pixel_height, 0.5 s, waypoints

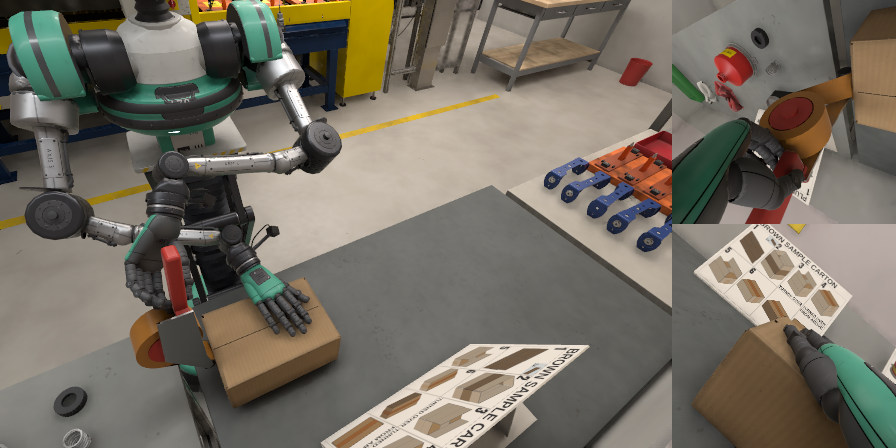R -73 750 440, 32 89 -34, 60 -46 -65, 30, tips 55 104 74, 26 144 96, 4 154 101, -18 145 96, -40 123 85. L -228 513 331, 57 25 -79, 72 -61 33, 13, tips 26 -41 123, 18 -75 125, 4 -63 123, -12 -62 121, -28 -66 109. Base. Camera 796, 5 70 71, 100 -7 0

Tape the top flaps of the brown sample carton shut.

R282319032500500503499t502498502i500498503m500497504r500499501l500499501 L184294283481498536487t481476487i504523495m501507498r500501499l500500500 B500500500
